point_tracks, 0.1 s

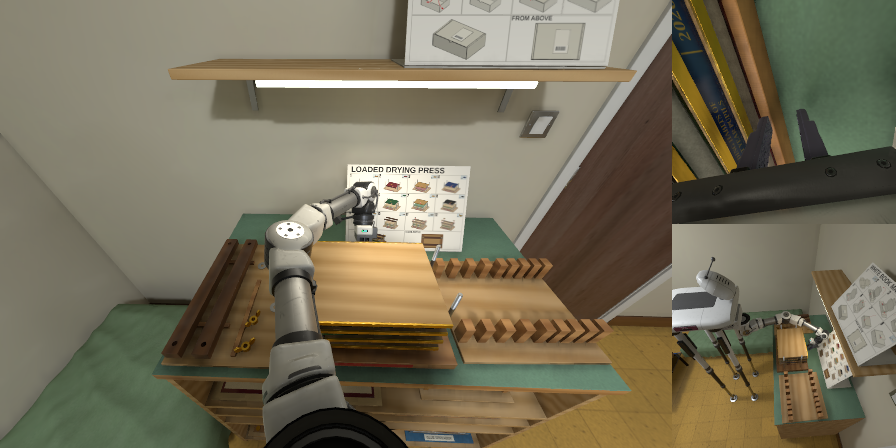R 84 122 764, -2 100 9, 2 -9 100, 30. Base. Head 0 39. Camera 617, 0 -78 -63
0: (362.1, 223.7, 0.752)
1: (361.6, 262.4, 0.738)
2: (360.2, 258.5, 0.789)
base: (0.000, 0.000, 0.000)
head: (0.000, 0.680)

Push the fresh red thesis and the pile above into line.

0: (362.1, 225.0, 0.754)
1: (361.6, 263.8, 0.738)
2: (360.1, 259.7, 0.791)
